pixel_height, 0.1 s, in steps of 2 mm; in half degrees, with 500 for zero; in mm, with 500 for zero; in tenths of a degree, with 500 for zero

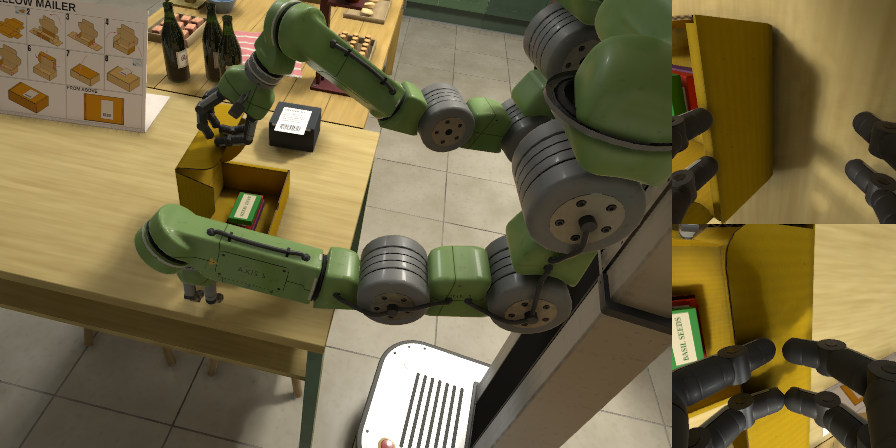R -176 507 738, -56 83 7, -82 -56 11, 4, tips 18 -12 141, 18 7 139, -18 7 139, -18 -8 139. L -165 700 579, 6 85 52, -12 53 -84, 92, tips 18 53 147, 18 -55 146, -18 -55 146, -18 53 147. Base. Camera 1538, 6 70 71, 100 -9 0

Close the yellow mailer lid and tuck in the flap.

R213135511498500482545t500476507i500525508m500525507r500472508 L216270414497500499485t500500500i500511502m500511501r500500500 B500500500
